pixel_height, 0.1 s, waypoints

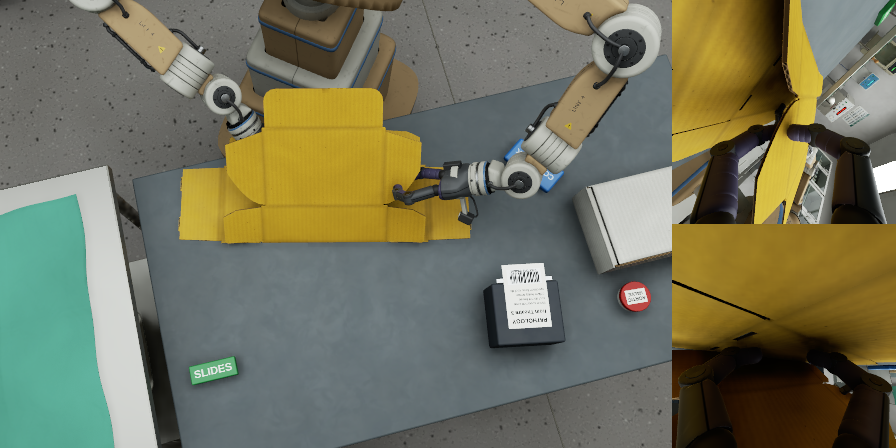R -82 1274 384, 53 64 -56, 73 0 69, 46, tips 0 -31 130, 0 32 130. L 108 1212 370, -90 43 5, -35 -64 -68, 1, tips 0 11 129, 0 -6 132. Base. Camera 1280, 0 97 24, 100 0 0

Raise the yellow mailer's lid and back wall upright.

R293189000501500501507t500497502i500505503 L395196094540479503499t500487493i500521483 B500500500
